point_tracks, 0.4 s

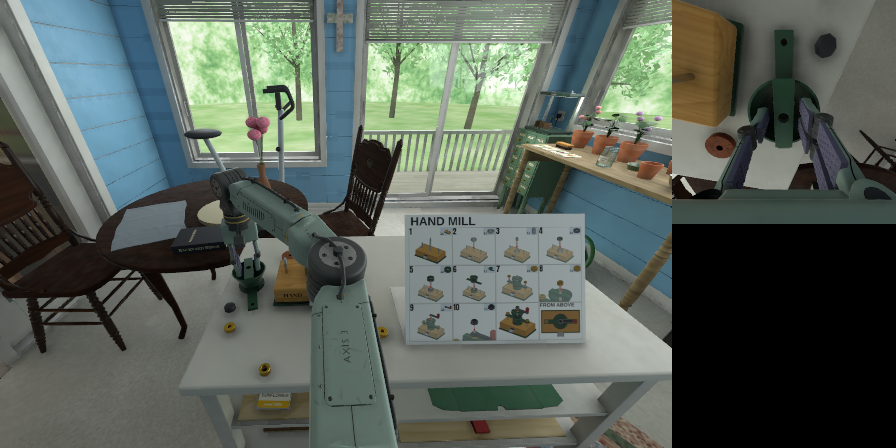R -251 118 751, 0 87 50, -96 15 -25, 38. Base. Camera 551, 0 -87 -50
0: (239.1, 228.3, 0.691)
1: (257.4, 262.5, 0.758)
2: (236.1, 266.3, 0.744)
base: (0.000, 0.000, 0.000)

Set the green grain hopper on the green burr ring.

0: (239.1, 228.3, 0.691)
1: (250.5, 263.7, 0.754)
2: (243.1, 265.0, 0.749)
